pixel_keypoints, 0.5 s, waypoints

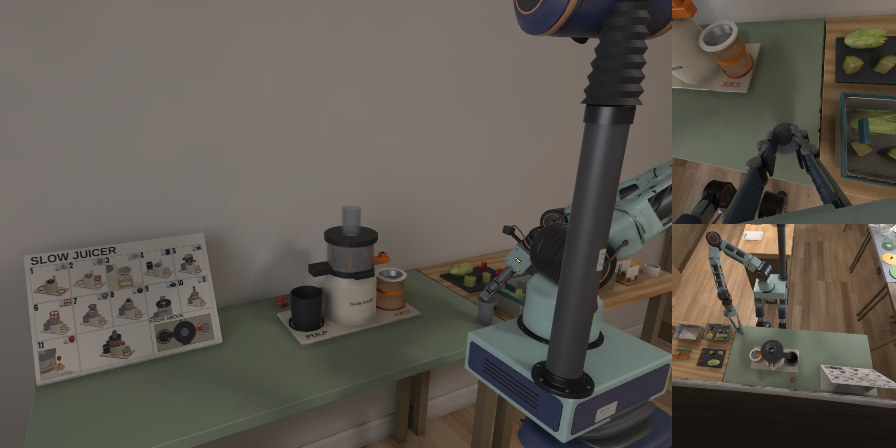R 439 191 1308, -41 71 58, 66 -21 72, 25. Base. Camera 1401, 1 -96 -29

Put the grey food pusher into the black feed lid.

R642479474614527479620524474 B500500500
